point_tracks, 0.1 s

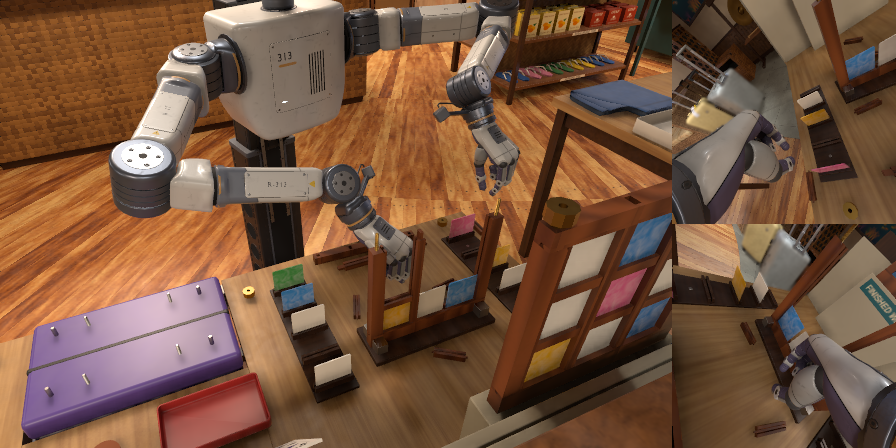R 113 100 927, 6 80 59, 89 22 -39, 11, tips 15 28 124, 15 65 126, 6 44 74, -10 40 66, -21 39 60. L 337 -80 1034, 2 80 61, -61 -47 64, 3, tips 15 -34 124, 16 -60 125, 7 -44 74, -10 -40 66, -21 -39 59. Base. Camera 719, -3 -80 -60
0: (392.5, 225.2, 0.855)
1: (384.5, 271.5, 0.933)
2: (399.4, 275.7, 0.920)
3: (0.015, 0.028, 0.124)
4: (0.015, 0.065, 0.126)
5: (0.006, 0.044, 0.074)
6: (-0.010, 0.040, 0.066)
7: (-0.021, 0.039, 0.060)
10: (497.5, 137.5, 0.961)
11: (483.1, 184.5, 1.041)
12: (491.6, 188.9, 1.026)
13: (0.015, -0.034, 0.124)
14: (0.016, -0.060, 0.125)
15: (0.007, -0.044, 0.074)
16: (-0.010, -0.040, 0.066)
17: (-0.021, -0.039, 0.059)
base: (0.000, 0.000, 0.000)

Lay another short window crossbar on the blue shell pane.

0: (378.1, 233.0, 0.857)
1: (369.6, 279.0, 0.934)
2: (385.1, 281.7, 0.926)
4: (0.014, 0.065, 0.126)
6: (-0.010, 0.040, 0.065)
10: (497.4, 137.4, 0.961)
11: (483.1, 184.4, 1.041)
12: (491.6, 188.7, 1.027)
14: (0.015, -0.060, 0.125)
15: (0.006, -0.043, 0.073)
17: (-0.021, -0.039, 0.060)
